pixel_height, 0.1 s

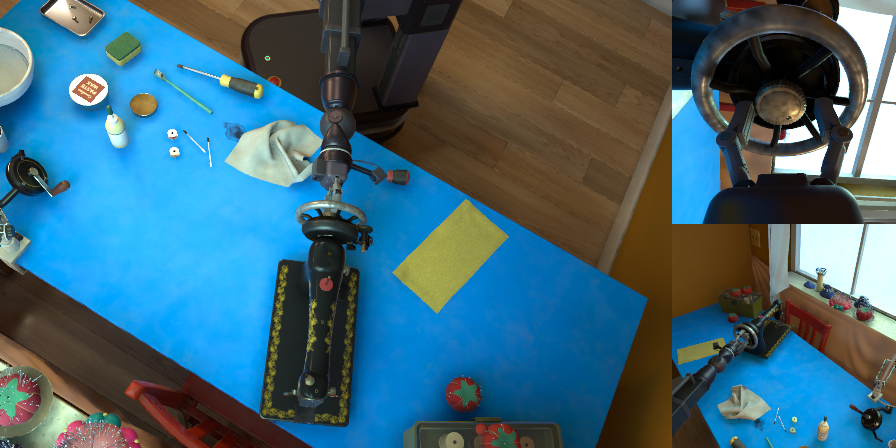R 143 1065 460, -7 1 -100, 16 -99 -2, 51. Camera 1250, 13 92 38, 99 -14 0

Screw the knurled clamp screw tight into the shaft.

R329213184499500499500
